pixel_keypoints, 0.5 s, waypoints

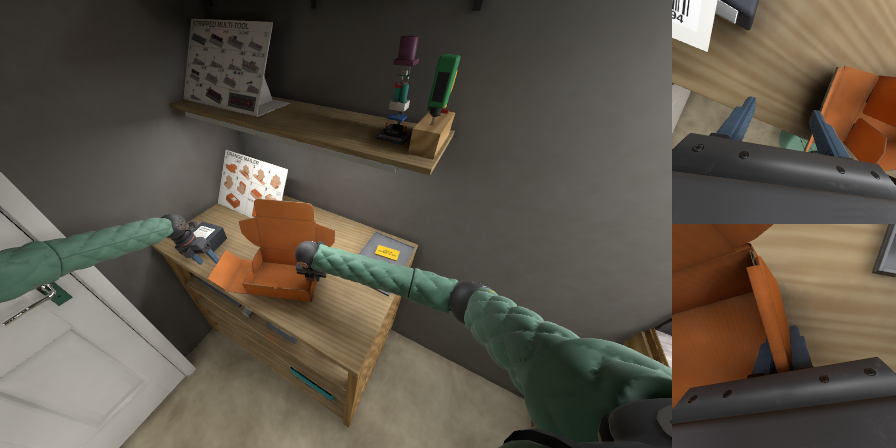R -85 217 1011, 4 56 83, 99 11 -12, 16. L -525 150 1025, 27 69 68, 96 -10 -27, 72. Base. Camera 852, 0 -75 -66

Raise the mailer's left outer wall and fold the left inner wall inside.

R475562506476579506481580507 L360534507392554490376562508 B500500500
